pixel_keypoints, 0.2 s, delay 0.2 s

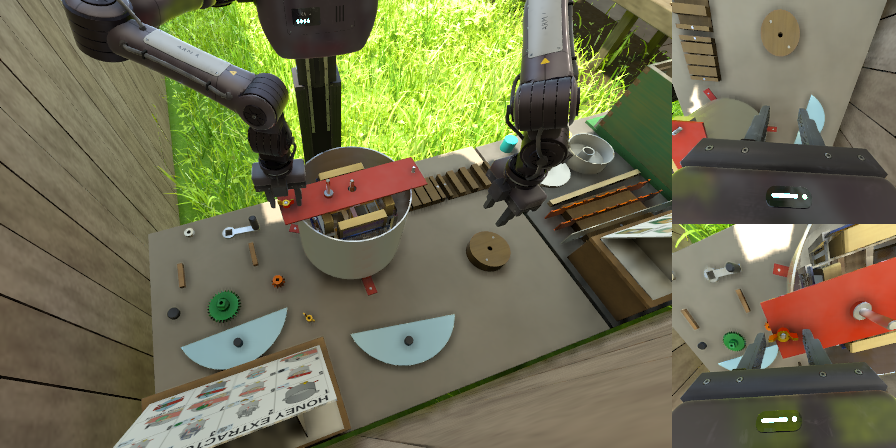R -121 -55 814, 1 53 85, 100 -9 4, 52. L 351 -26 740, 2 52 85, 32 81 -50, 39. Base. Camera 945, -1 -53 -85

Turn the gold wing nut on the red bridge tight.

R441422485 L682429500 B500500500
